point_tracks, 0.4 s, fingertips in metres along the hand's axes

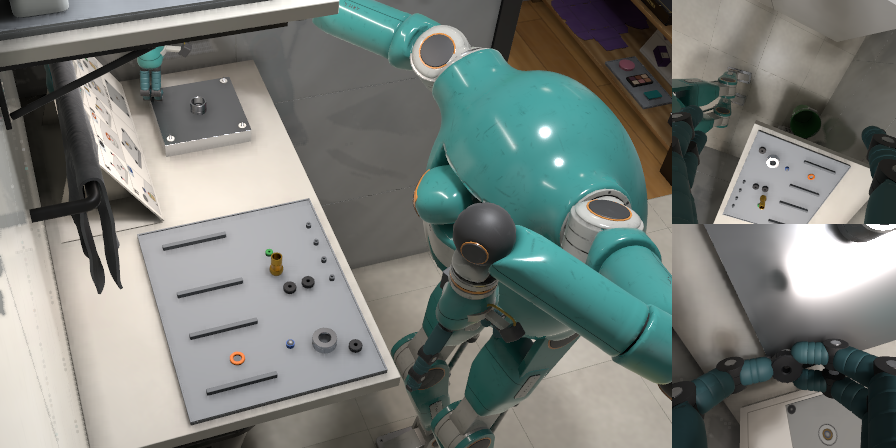R -384 -281 2014, -6 67 74, 2 74 -67, 12, tips 0 -15 129, 12 13 130, -12 13 130. L 158 169 1259, -5 67 74, -76 45 -47, 126, tips 0 75 145, 12 -74 147, -12 -74 147. Base. Camera 1350, 6 -68 -74
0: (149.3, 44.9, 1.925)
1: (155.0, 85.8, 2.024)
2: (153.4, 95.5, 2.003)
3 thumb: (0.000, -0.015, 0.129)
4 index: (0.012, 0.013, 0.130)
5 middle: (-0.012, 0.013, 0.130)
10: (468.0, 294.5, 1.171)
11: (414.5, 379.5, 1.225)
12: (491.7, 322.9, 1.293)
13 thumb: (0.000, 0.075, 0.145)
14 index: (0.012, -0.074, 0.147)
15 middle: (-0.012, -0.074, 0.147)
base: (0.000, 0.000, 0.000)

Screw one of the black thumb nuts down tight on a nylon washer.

0: (150.2, 45.1, 1.925)
1: (159.1, 89.2, 2.018)
2: (150.6, 92.4, 2.009)
3 thumb: (0.000, -0.009, 0.125)
4 index: (0.012, 0.008, 0.128)
5 middle: (-0.012, 0.007, 0.128)
10: (467.9, 294.3, 1.171)
11: (414.4, 379.3, 1.225)
12: (491.7, 322.7, 1.293)
